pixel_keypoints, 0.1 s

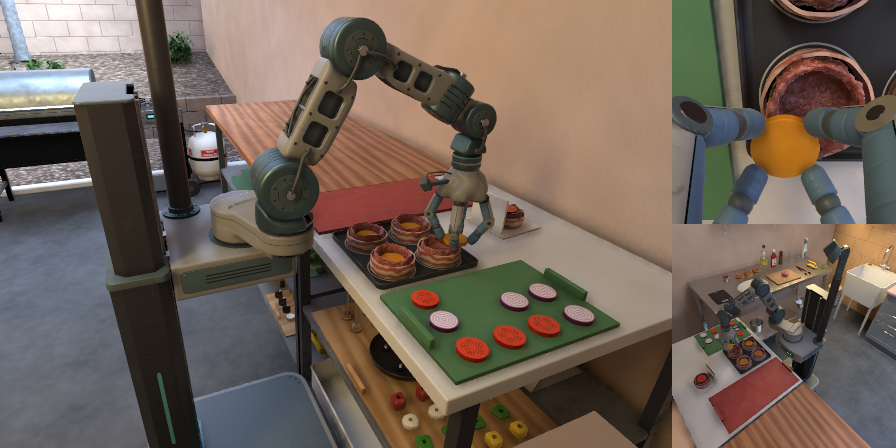R 271 24 993, 0 90 43, 37 -40 84, 47, tips 0 -33 157, 34 0 157, 0 34 157, -33 0 157. Base. Camera 527, 1 -90 -44

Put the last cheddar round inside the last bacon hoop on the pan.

R612439516603519522608505509t500505499i491500497m500491497r508500498 B500500500
